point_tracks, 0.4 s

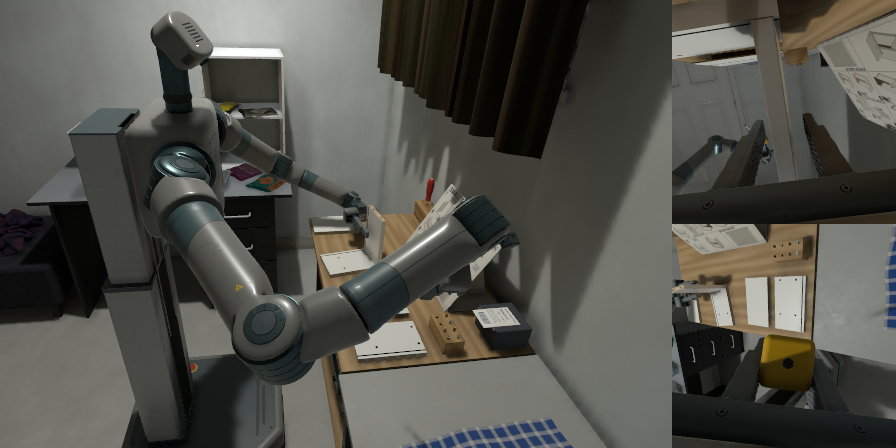R 184 121 851, -11 46 88, -3 88 -47, 42. L 141 32 1545, 31 50 -81, 95 -12 29, 50. Base. Camera 909, 4 -87 -50
0: (445.4, 259.3, 0.746)
1: (424.0, 268.0, 0.866)
2: (426.1, 296.7, 0.837)
10: (361.3, 215.9, 1.642)
11: (381.7, 230.4, 1.555)
12: (364.3, 232.7, 1.534)
base: (0.000, 0.000, 0.000)

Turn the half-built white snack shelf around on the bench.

0: (445.4, 258.9, 0.745)
1: (424.2, 269.8, 0.863)
2: (425.9, 293.9, 0.839)
10: (356.2, 205.6, 1.676)
11: (376.1, 219.1, 1.589)
12: (359.1, 221.2, 1.568)
